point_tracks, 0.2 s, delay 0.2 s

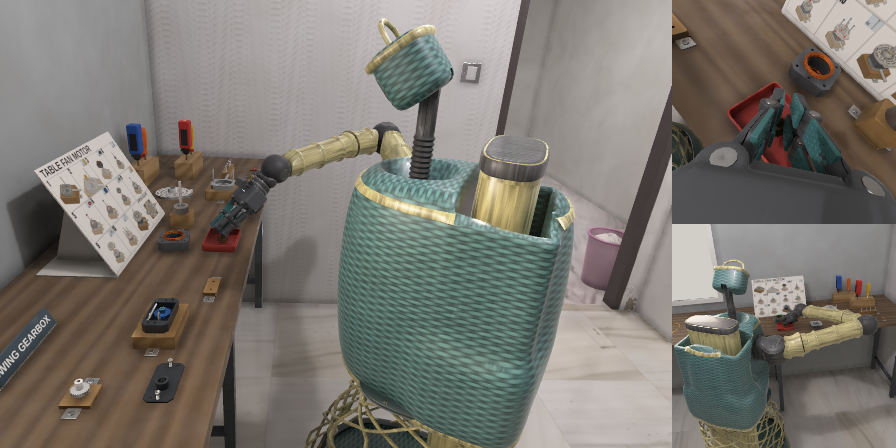R -326 8 1348, -65 74 -20, -62 -34 71, 11. Base. Camera 1397, 6 -92 -38
0: (249.2, 195.1, 1.372)
1: (222.9, 227.5, 1.337)
2: (218.1, 223.8, 1.358)
base: (0.000, 0.000, 0.000)

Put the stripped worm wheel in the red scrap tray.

0: (249.3, 195.3, 1.372)
1: (224.5, 228.9, 1.330)
2: (216.7, 222.8, 1.365)
